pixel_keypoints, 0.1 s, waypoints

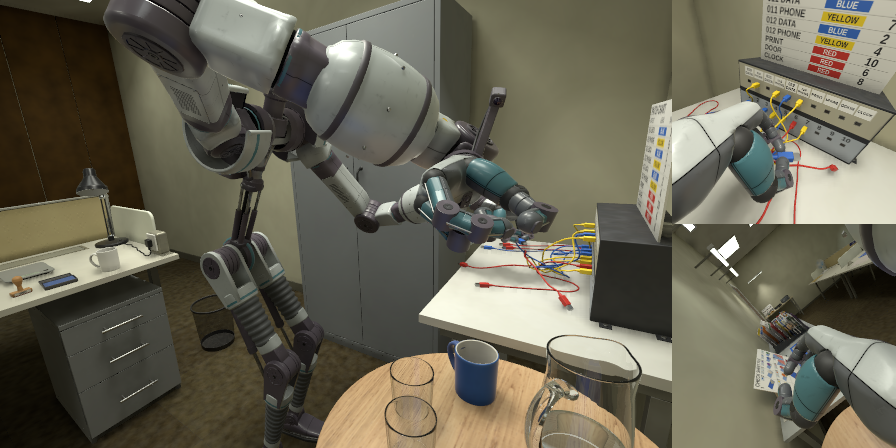R 170 10 300, 36 52 -77, -93 15 -33, 7, tips 24 39 133, 26 78 135, 9 54 93. L 567 58 1020, 13 89 -44, -99 9 -11, 0, tips 24 -43 133, 27 -73 135, 9 -55 80. Base. Camera 1251, -7 -97 -24

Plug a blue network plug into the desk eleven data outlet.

R605433501694513498676518503t500500500i500500500m500500499 L669469513689517523691516526t502482490i504518489m500500500 B500500500
